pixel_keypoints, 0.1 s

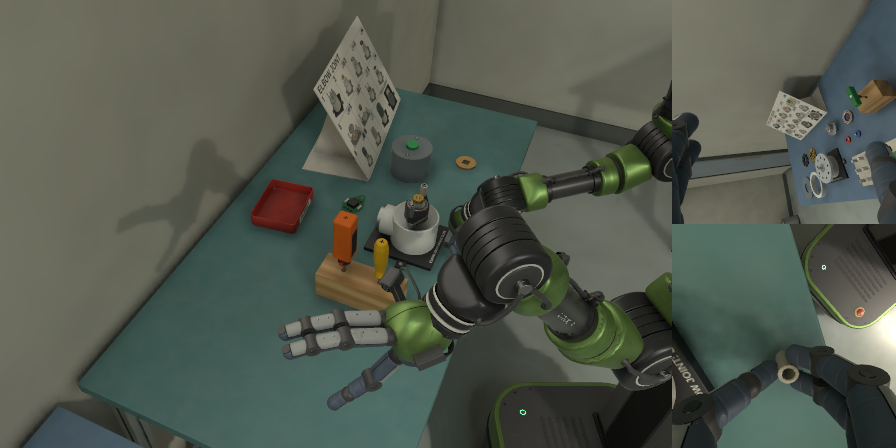R 298 90 1399, 7 75 66, 77 38 -51, 5, tips 0 -12 144, 12 10 146, -12 11 146. L -19 162 658, -92 39 5, 30 62 72, 126, tips 0 75 145, 12 -74 147, -12 -74 147. Base. Camera 1888, 0 -72 -70

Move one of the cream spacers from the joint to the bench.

R630498500623554499630558501t500506498i500495498m500495498 L583656500 B500500500
